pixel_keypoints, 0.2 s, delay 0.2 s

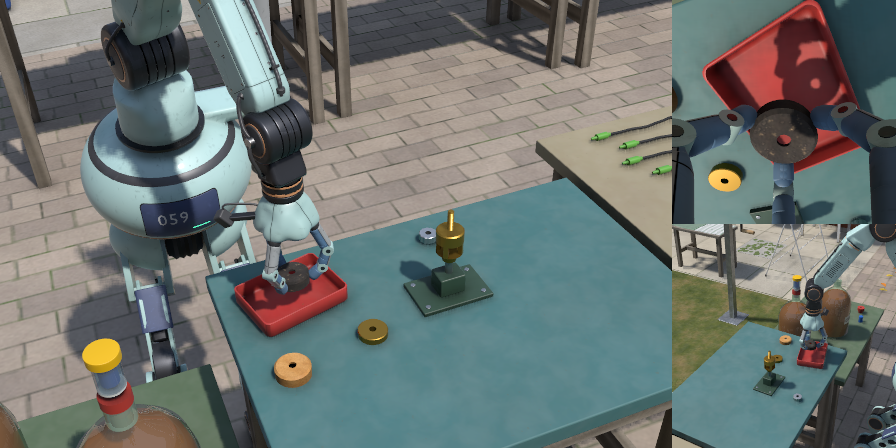R -68 75 1251, 5 80 60, 43 -56 71, 48, tips 0 -32 146, 27 16 146, -28 16 146. Camera 871, -5 -80 -60

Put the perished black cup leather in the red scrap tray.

R452510521450616524465585515t500507498i491495497m510495497
